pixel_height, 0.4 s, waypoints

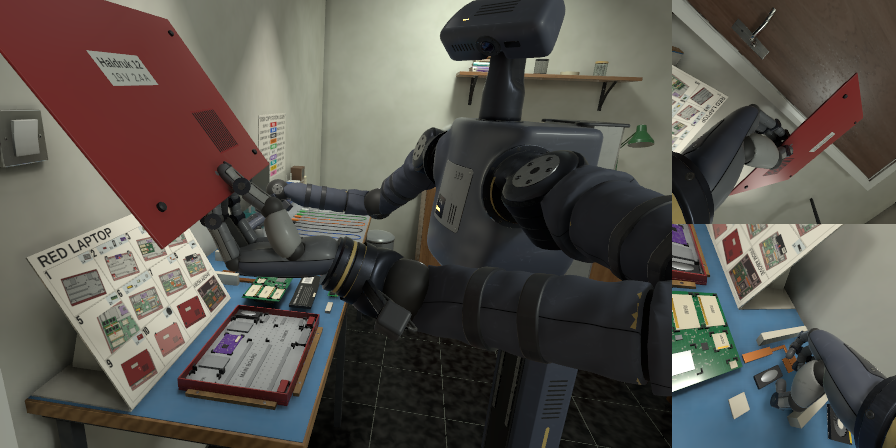R -242 469 1156, 2 100 -6, -84 -2 -54, 22, tips 16 22 106, 17 72 108, 6 44 74, -10 40 66, -22 39 60. L -106 79 393, -50 -86 9, 86 -50 6, 0, tips 15 -41 124, 22 -53 125, 4 -51 125, -12 -49 118, -28 -53 108. Base. Camera 522, 1 29 96, 100 -4 0

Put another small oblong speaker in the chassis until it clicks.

R248260046504446502501t500500500i500500500m500500500r500500500l500500500 L221178444500500500500t502461476i498521489m501513492r500502499
